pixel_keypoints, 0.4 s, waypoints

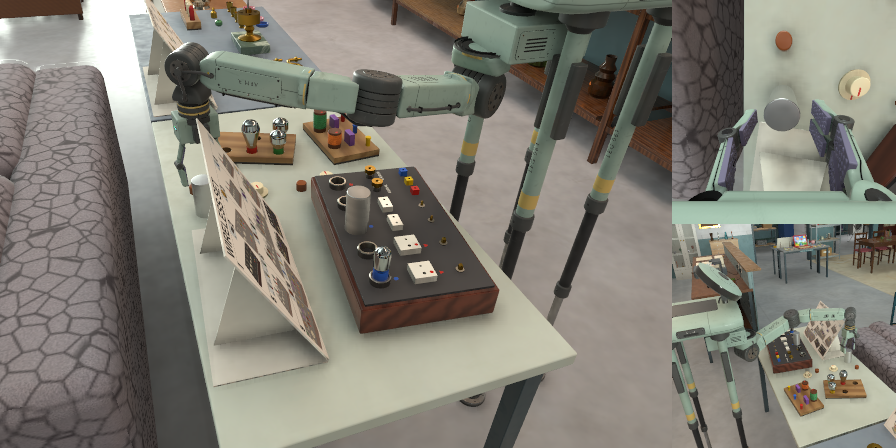R -292 -108 1175, -4 80 60, 88 -26 40, 68. Base. Camera 727, 3 -80 -60

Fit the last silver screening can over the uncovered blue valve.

R361374517349454514386438518 B500500500
